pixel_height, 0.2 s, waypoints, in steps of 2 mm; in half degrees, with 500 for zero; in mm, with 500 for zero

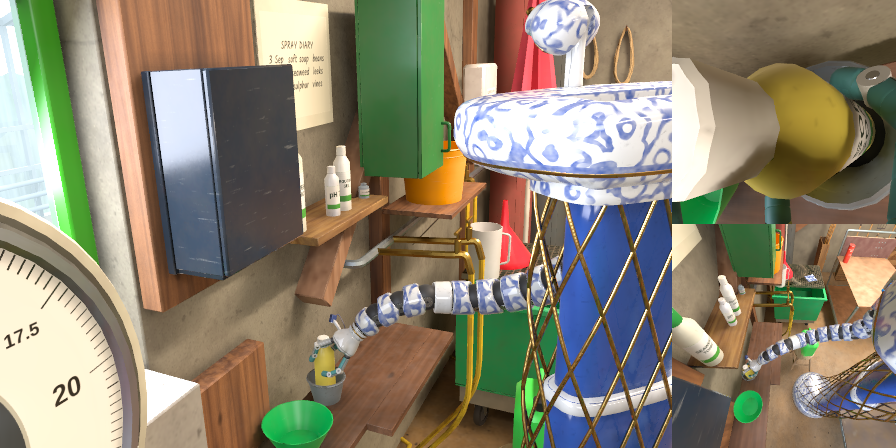R -89 904 1552, -74 67 3, 65 70 28, 59, tips 0 -35 145, 41 17 146, -31 10 144. Camera 1921, -1 28 96, 100 5 0

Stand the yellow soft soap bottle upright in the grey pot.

R320361510500500500505t500498500i502502500m498502500
